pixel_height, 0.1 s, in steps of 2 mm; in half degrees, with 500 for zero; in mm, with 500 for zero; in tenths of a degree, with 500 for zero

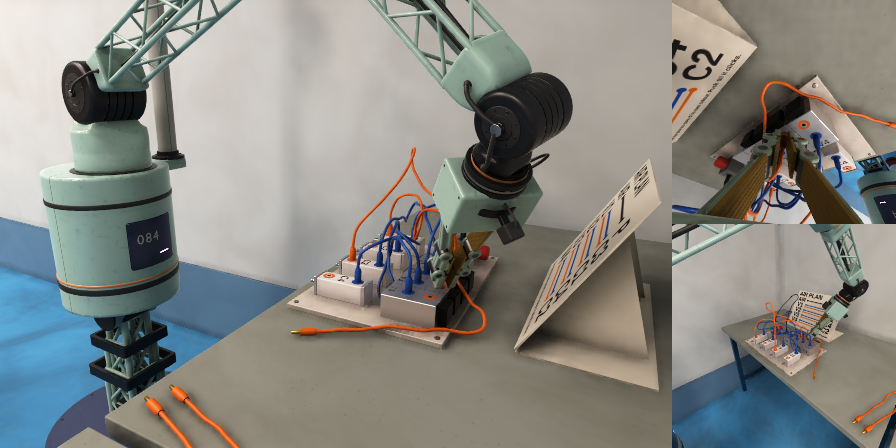R 191 320 772, -10 83 54, -98 1 -20, 11. Base. Camera 1208, 0 29 96, 100 0 0

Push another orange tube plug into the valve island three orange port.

R443278439499500500489 B500500500
